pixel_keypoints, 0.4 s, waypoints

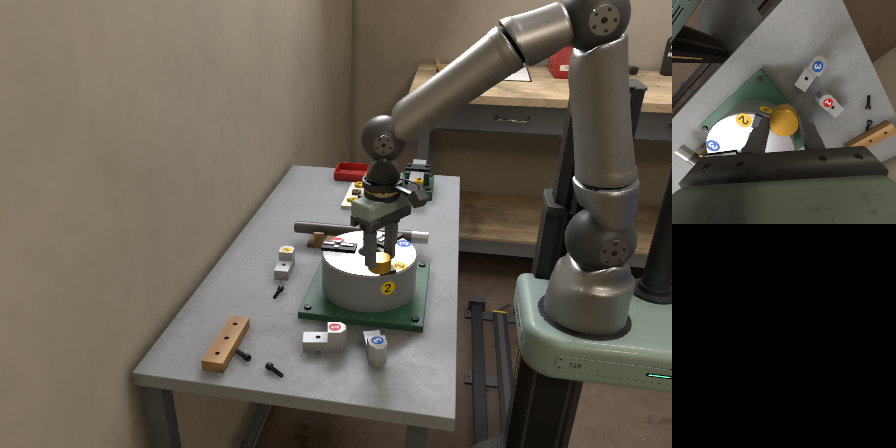R 81 59 1058, 1 90 43, -71 31 -63, 42. Base. Camera 677, 0 -90 -44

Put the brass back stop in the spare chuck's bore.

R536418589546499576522506597 B500500500
